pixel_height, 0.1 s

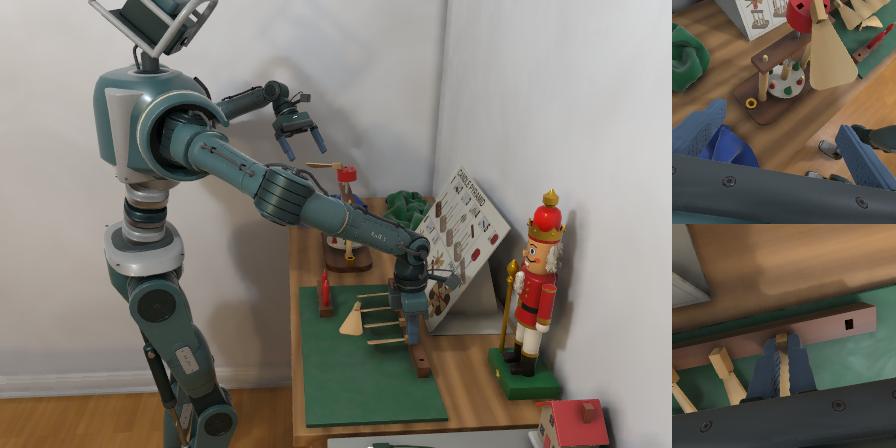R 169 722 1072, 8 100 1, 8 1 -100, 10. L -77 515 1698, 46 74 -49, -73 0 -68, 110. Base. Camera 773, 0 40 92, 100 -1 0

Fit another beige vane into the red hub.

R411328067500500500490 L306152258 B500500500
